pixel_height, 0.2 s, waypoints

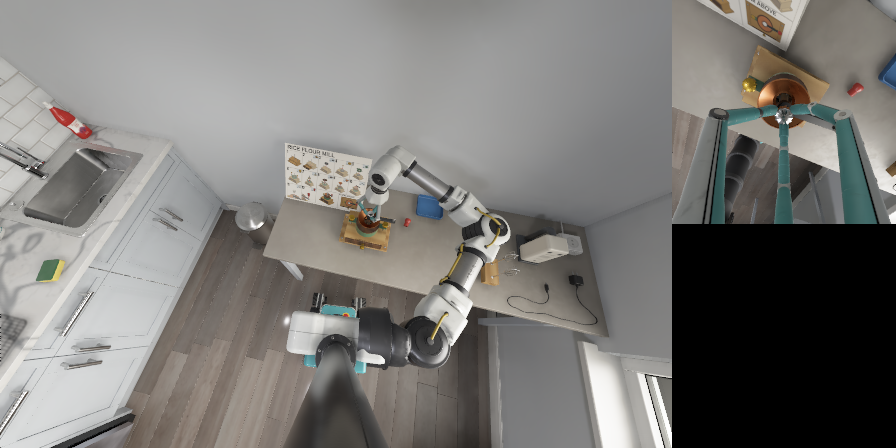R 146 861 431, -1 100 0, 96 0 -29, 21, tips 0 -17 198, 15 9 199, -14 8 199. Base. Camera 1076, 0 91 41, 100 0 0

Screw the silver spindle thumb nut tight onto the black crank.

R370213216500578499485t500512497i481491493m517490493 B500500500
